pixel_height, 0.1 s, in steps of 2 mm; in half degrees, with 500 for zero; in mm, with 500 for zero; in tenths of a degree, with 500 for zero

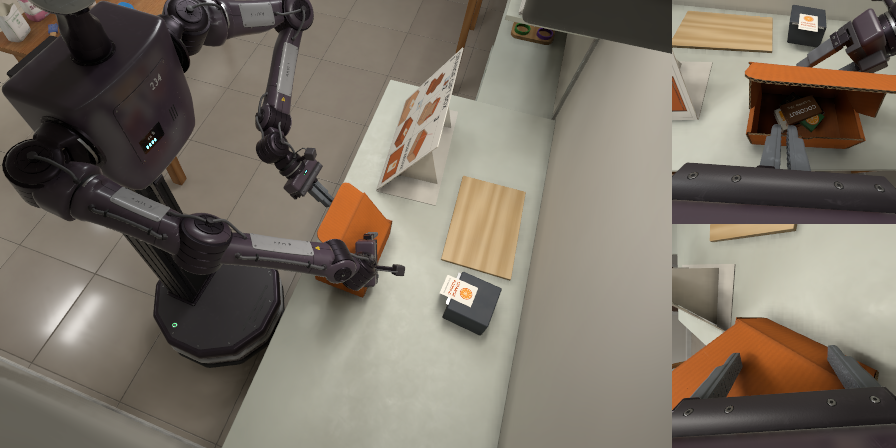R 91 1099 565, 26 77 59, 2 60 -80, 104. L -33 1034 701, 66 68 -33, -42 -3 -91, 6. Base. Camera 1996, -1 86 52, 100 1 0

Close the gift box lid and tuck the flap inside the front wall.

R373255449500500500500 L320203486505506508494
